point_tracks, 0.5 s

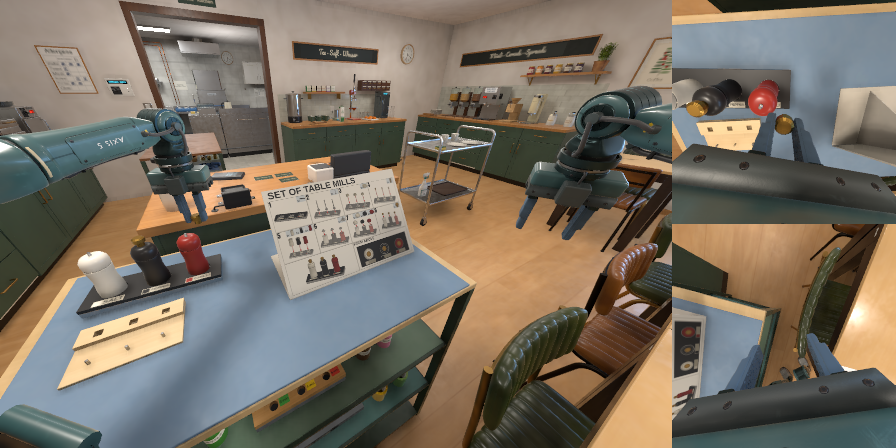R 413 6 446, 10 77 62, 83 29 -48, 62. L -348 -19 557, 1 86 52, 98 -11 18, 24. Base. Camera 1311, 0 -86 -51
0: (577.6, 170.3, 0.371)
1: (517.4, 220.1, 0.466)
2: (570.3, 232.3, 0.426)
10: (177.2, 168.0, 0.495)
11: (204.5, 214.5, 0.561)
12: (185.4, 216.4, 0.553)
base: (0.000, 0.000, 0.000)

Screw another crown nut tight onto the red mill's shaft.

0: (577.7, 170.2, 0.371)
1: (517.4, 220.0, 0.466)
2: (570.4, 232.2, 0.426)
10: (158.6, 178.0, 0.483)
11: (183.7, 224.7, 0.547)
12: (174.3, 226.1, 0.542)
